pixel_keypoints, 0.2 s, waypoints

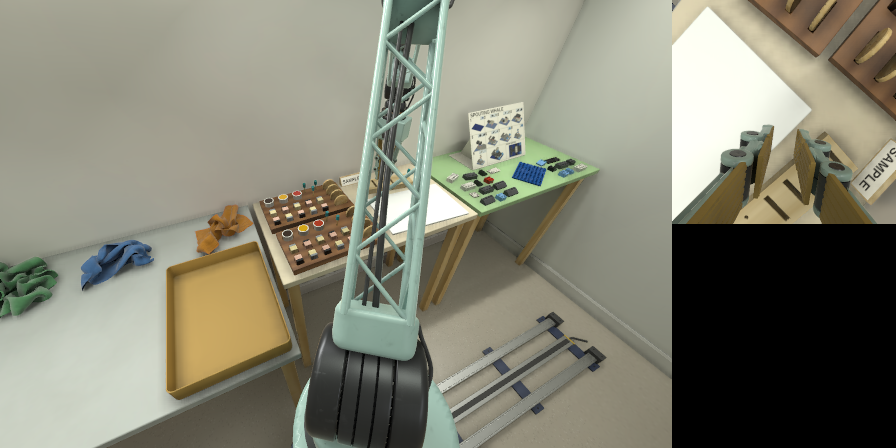R 196 -205 1125, -4 75 66, -84 -38 39, 27. Base. Camera 738, 0 -74 -67

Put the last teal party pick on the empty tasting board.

R567372559567413555558408556 B500500500
